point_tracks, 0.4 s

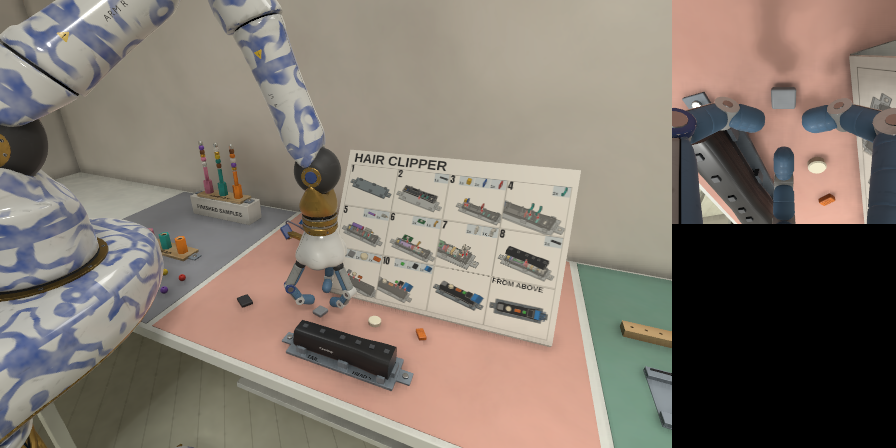R -22 142 691, 3 90 44, 95 -16 28, 34, tips 0 -25 132, 21 12 132, -22 13 132. Base. Camera 467, -2 -90 -44
0: (320.2, 242.5, 0.639)
1: (309.0, 301.9, 0.684)
2: (336.7, 295.5, 0.699)
3: (0.000, -0.025, 0.132)
4: (0.021, 0.012, 0.132)
5: (-0.022, 0.013, 0.132)
base: (0.000, 0.000, 0.000)

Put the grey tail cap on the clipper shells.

0: (319.9, 248.5, 0.644)
1: (309.0, 307.0, 0.689)
2: (336.3, 300.6, 0.704)
5: (-0.022, 0.012, 0.133)
